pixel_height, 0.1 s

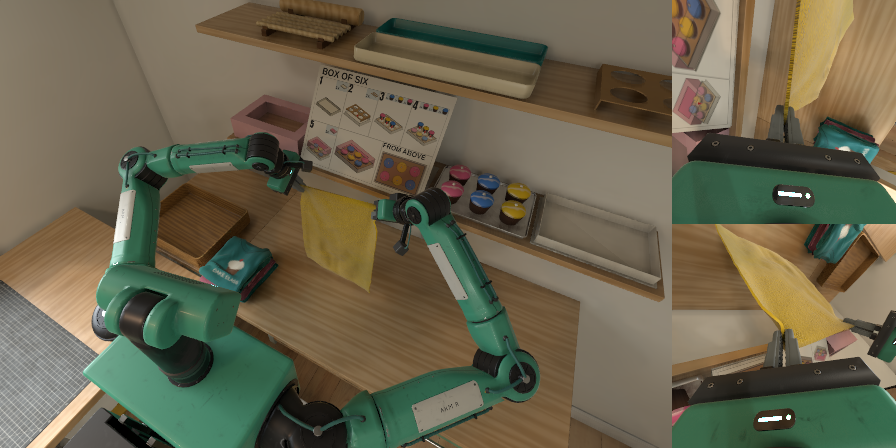R 112 657 613, -40 72 56, -91 -37 -17, 5. L -104 667 739, 35 87 36, -38 48 -79, 3. Base. Camera 1091, 0 75 66, 100 0 0

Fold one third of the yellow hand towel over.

R377215429503500497501 L300184429503498502499 B500500500
